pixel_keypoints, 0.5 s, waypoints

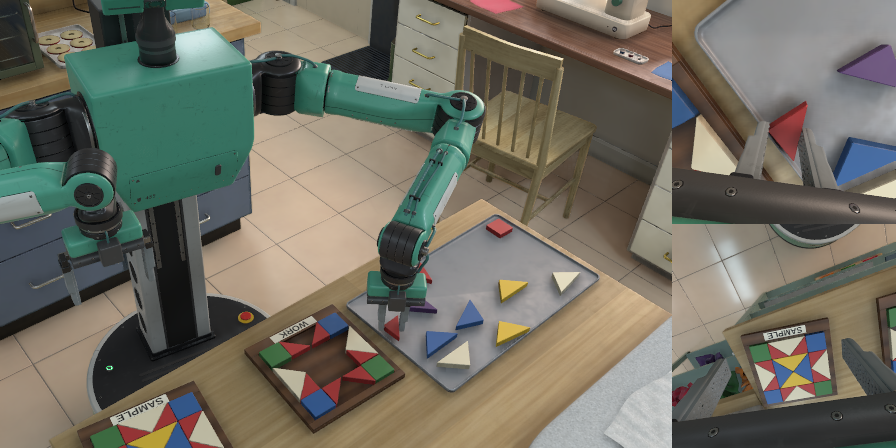R -363 98 1166, -4 78 62, 86 -29 41, 110. L 112 200 1434, -4 79 62, 100 5 1, 30. Base. Camera 1853, 4 -79 -62

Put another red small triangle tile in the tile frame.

R266502500 L535567473542636475519634475 B500500500
